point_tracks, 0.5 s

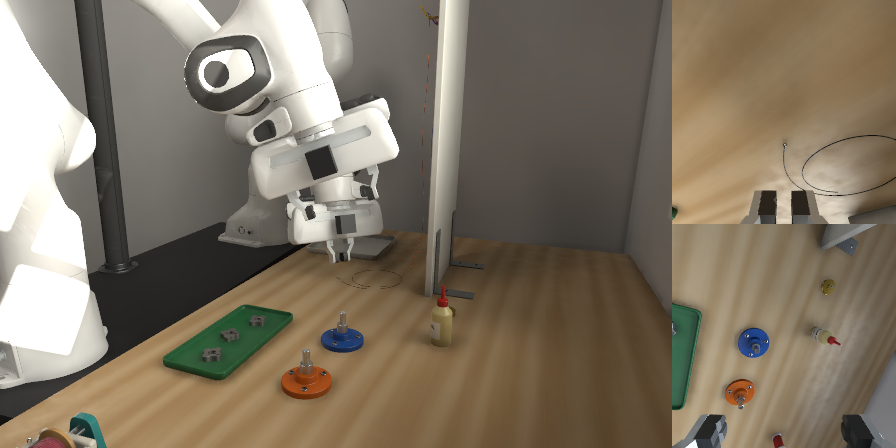R 5 -33 661, 32 92 22, 94 -30 -14, 80. L 7 65 941, 10 99 1, 89 -10 45, 10. Camera 1118, 0 -97 -24
0: (309.7, 117.6, 0.634)
1: (305.2, 210.6, 0.668)
2: (372.0, 189.0, 0.653)
10: (332.3, 195.8, 0.940)
11: (345.0, 254.1, 0.948)
12: (331.9, 256.0, 0.935)

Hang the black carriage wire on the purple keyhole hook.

0: (309.9, 117.7, 0.634)
1: (305.4, 210.7, 0.668)
2: (372.3, 189.1, 0.653)
10: (338.4, 207.0, 0.917)
11: (345.8, 264.9, 0.947)
12: (332.6, 267.0, 0.934)
